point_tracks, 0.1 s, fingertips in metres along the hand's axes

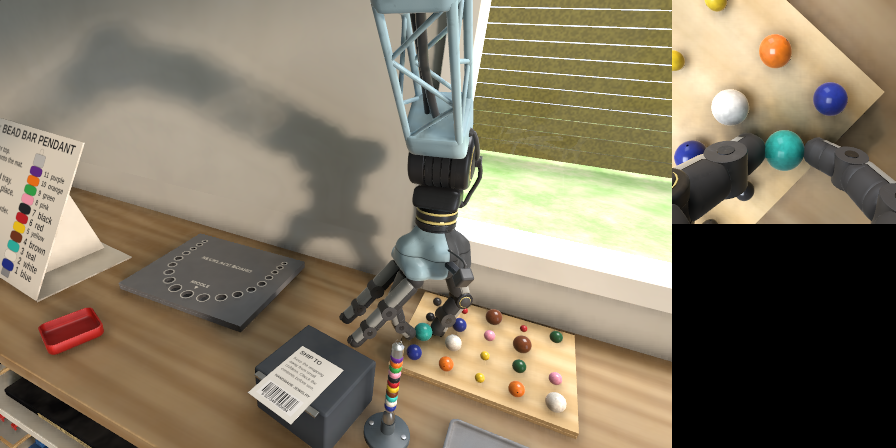R 144 165 672, -1 93 37, -98 6 -18, 26, tips 0 -25 176, 30 123 159, 0 24 179, -30 123 159. Camera 480, 3 -90 -44
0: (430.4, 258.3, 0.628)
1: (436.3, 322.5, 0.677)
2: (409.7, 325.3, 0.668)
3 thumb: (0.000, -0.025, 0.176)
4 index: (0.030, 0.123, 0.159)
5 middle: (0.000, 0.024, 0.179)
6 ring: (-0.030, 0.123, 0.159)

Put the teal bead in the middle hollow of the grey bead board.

0: (430.3, 258.4, 0.628)
1: (431.8, 323.0, 0.675)
2: (414.0, 324.9, 0.670)
3 thumb: (0.000, -0.024, 0.175)
4 index: (0.030, 0.120, 0.162)
5 middle: (0.000, 0.018, 0.177)
6 ring: (-0.030, 0.120, 0.162)
